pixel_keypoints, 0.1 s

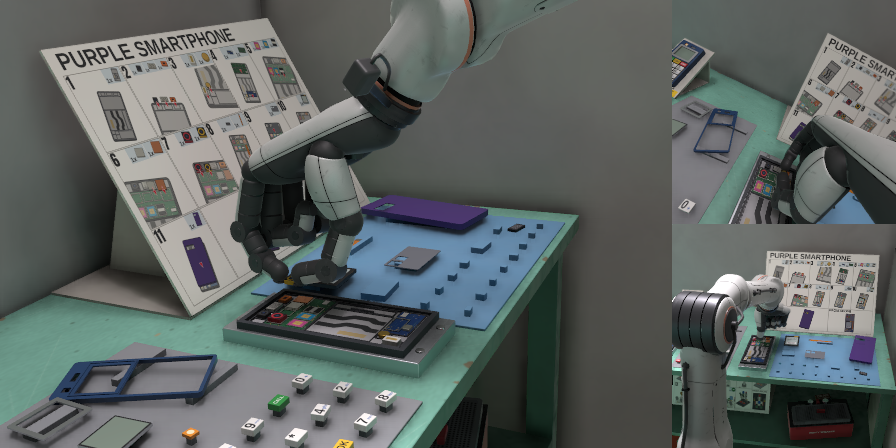R -45 59 792, -7 98 16, -84 -14 52, 0, tips 24 52 155, 26 79 157, 9 63 96, -14 58 85, -30 58 77. Base. Camera 1098, -5 -95 -30

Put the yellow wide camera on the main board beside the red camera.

R456424489457610487441605488t500503499i500497498m500500500r500500500l501500500 B500500500
